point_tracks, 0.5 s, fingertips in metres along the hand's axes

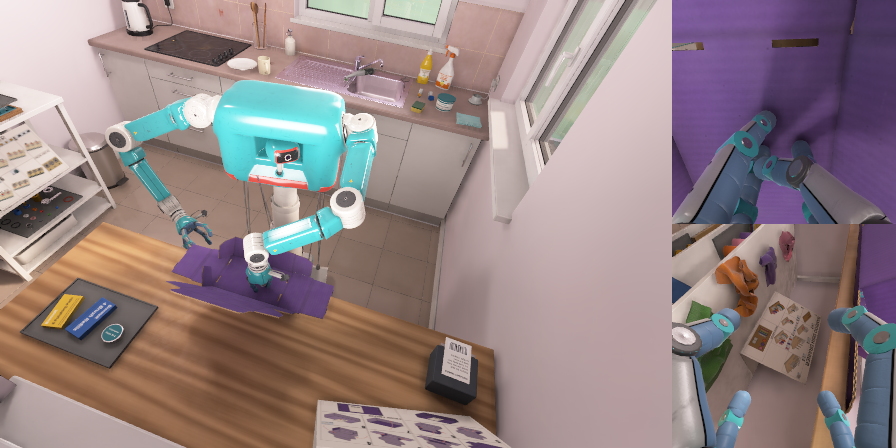R -532 76 1293, 68 72 -15, -22 1 -97, 86, tips 0 -50 123, 50 0 123, 0 50 123, -50 0 123. L -249 209 1097, -9 65 75, 45 70 -55, 0, tips 0 -21 110, 18 0 130, 0 -26 131, -19 0 131. Base. Camera 1840, 10 -69 -72
0: (182.0, 220.3, 1.311)
1: (208.5, 241.2, 1.345)
2: (191.7, 243.1, 1.241)
3 thumb: (0.000, -0.050, 0.123)
4 index: (0.050, 0.000, 0.123)
5 middle: (0.000, 0.050, 0.123)
6 ring: (-0.050, 0.000, 0.123)
10: (257.7, 265.6, 1.007)
11: (261.6, 287.9, 1.091)
12: (259.7, 283.1, 1.102)
13 thumb: (0.000, -0.021, 0.110)
14 index: (0.018, 0.000, 0.130)
15 middle: (0.000, -0.026, 0.131)
16 ring: (-0.019, 0.000, 0.131)
base: (0.000, 0.000, 0.000)

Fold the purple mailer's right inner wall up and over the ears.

0: (182.2, 222.5, 1.268)
1: (209.7, 244.1, 1.306)
2: (192.8, 246.8, 1.201)
4 index: (0.051, 0.000, 0.123)
10: (258.6, 268.0, 1.017)
11: (263.3, 289.4, 1.103)
12: (261.3, 284.7, 1.114)
13 thumb: (0.000, -0.022, 0.110)
15 middle: (0.000, -0.022, 0.131)
16 ring: (-0.024, 0.000, 0.132)
